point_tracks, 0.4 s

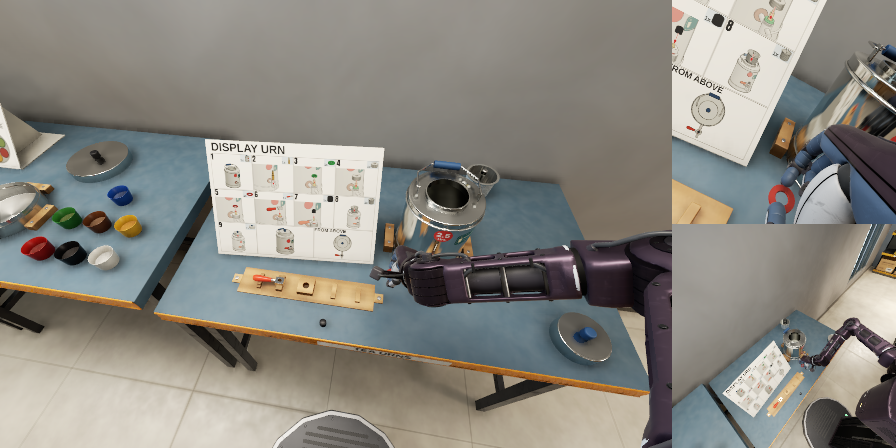R 121 109 648, -23 56 80, 26 -75 60, 9, tips 15 23 91, 15 53 92, 5 37 56, -8 35 50, -18 34 45. Base. Camera 676, 0 -63 -78
0: (413.5, 245.4, 0.552)
1: (388.3, 277.8, 0.639)
2: (390.2, 266.7, 0.656)
3: (0.015, 0.023, 0.091)
4: (0.015, 0.053, 0.092)
5: (0.005, 0.037, 0.056)
6: (-0.008, 0.035, 0.050)
7: (-0.018, 0.034, 0.045)
base: (0.000, 0.000, 0.000)

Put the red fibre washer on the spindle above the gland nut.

0: (463.4, 229.5, 0.526)
1: (429.8, 262.8, 0.617)
2: (431.4, 255.3, 0.629)
3: (0.015, 0.026, 0.089)
4: (0.016, 0.048, 0.090)
6: (-0.009, 0.035, 0.050)
